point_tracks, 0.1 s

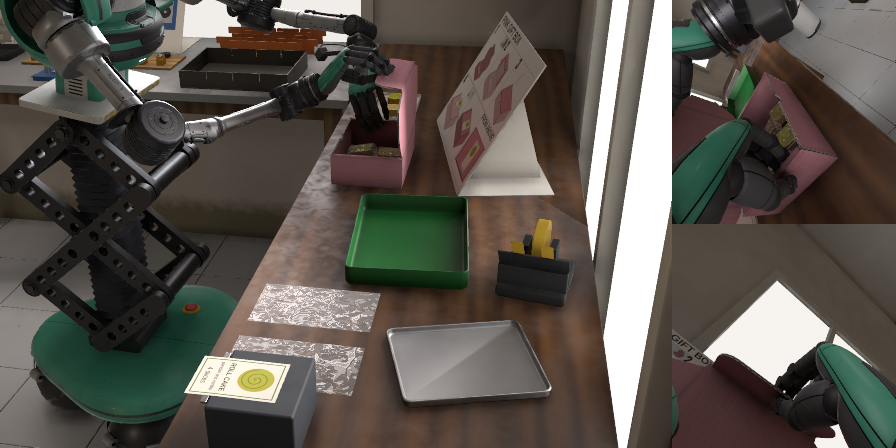R 103 -310 1702, 97 22 -10, 15 -89 -44, 0, tips 16 40 124, 22 54 126, 4 53 125, -12 52 122, -27 53 109. L 77 -223 1874, 32 89 32, 25 -40 88, 5, tips 15 -37 124, 21 -57 125, 4 -57 125, -12 -57 122, -28 -55 109. Base. Camera 1481, -2 -89 -46
0: (328.3, 58.7, 1.715)
1: (384.6, 75.1, 1.707)
2: (386.4, 65.5, 1.698)
3: (0.016, 0.040, 0.124)
4: (0.022, 0.054, 0.126)
5: (0.004, 0.053, 0.125)
6: (-0.012, 0.052, 0.122)
7: (-0.027, 0.053, 0.109)
10: (352.7, 72.3, 1.836)
11: (370.8, 121.6, 1.885)
12: (368.4, 124.9, 1.863)
13: (0.015, -0.037, 0.124)
14: (0.021, -0.057, 0.125)
15: (0.004, -0.057, 0.125)
16: (-0.012, -0.057, 0.122)
17: (-0.028, -0.055, 0.109)
base: (0.000, 0.000, 0.000)

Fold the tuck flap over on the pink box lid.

0: (328.4, 66.1, 1.721)
1: (384.4, 82.8, 1.713)
2: (386.2, 73.4, 1.704)
3: (0.016, 0.039, 0.124)
4: (0.022, 0.055, 0.126)
5: (0.004, 0.054, 0.125)
6: (-0.012, 0.054, 0.122)
7: (-0.028, 0.056, 0.110)
10: (352.9, 72.3, 1.836)
11: (370.7, 121.9, 1.883)
12: (368.8, 124.6, 1.865)
13: (0.017, -0.053, 0.118)
14: (0.020, -0.048, 0.122)
15: (0.004, -0.053, 0.123)
16: (-0.012, -0.054, 0.121)
17: (-0.028, -0.056, 0.109)
